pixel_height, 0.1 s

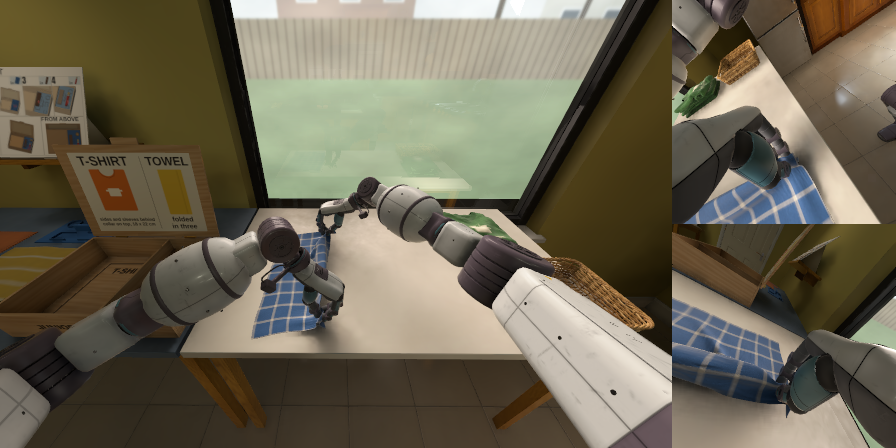R -37 538 721, -22 97 7, -93 -23 28, 0, tips 23 52 151, 30 69 154, 6 65 152. L -42 539 356, -14 99 -1, -99 -14 -1, 0, tips 21 -52 151, 31 -69 154, 6 -67 153. Base. Head 0 35. Camera 582, 0 57 82, 100 0 0

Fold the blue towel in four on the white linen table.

R332229046500500502500t502519492i499485494m500496498 L328312046500500502500t503482493i499515494m501505498 B500500500
